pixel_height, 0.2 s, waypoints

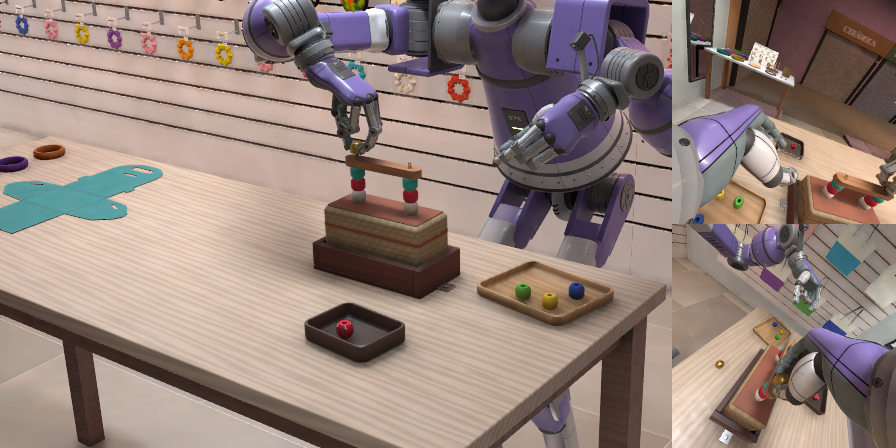R 5 526 1695, 0 100 0, 80 0 -60, 14, tips 15 33 124, 24 61 125, 7 63 125, -10 43 56. L 220 510 1557, -78 57 25, 30 0 95, 22, tips 15 -21 124, 15 -73 125, 6 -43 74, -10 -40 66. Base. Camera 736, -2 36 93, 100 5 0

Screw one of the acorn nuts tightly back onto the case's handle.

R356142210500500500486t502512496i499493498m500493497r500500500 L504153226t500500500i500501500m500500500r500500500 B500500500
